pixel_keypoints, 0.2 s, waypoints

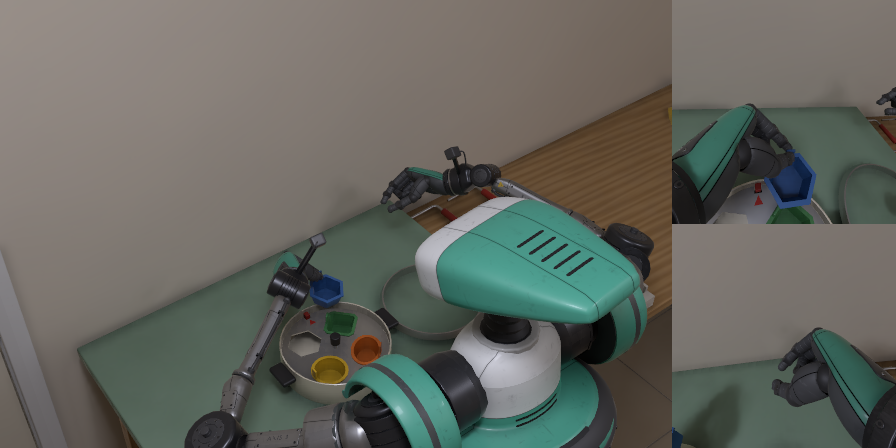R 118 -46 2039, -76 65 8, -43 -59 69, 5, tips 15 32 124, 16 62 126, 6 43 74, -10 40 66, -21 39 60. L -43 101 1896, 54 23 81, 67 47 -58, 0, tips 15 -38 124, 17 -52 126, 6 -45 63, -10 -41 57, -22 -41 51. Base. Camera 2286, -2 -76 -65

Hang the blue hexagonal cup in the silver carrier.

R594415500556473499549460501t500500500i500500500m500500500r500500499l500500500 L421586480466617472461607473t503488496i502511496m500500500r500498499l500499500 B500500500
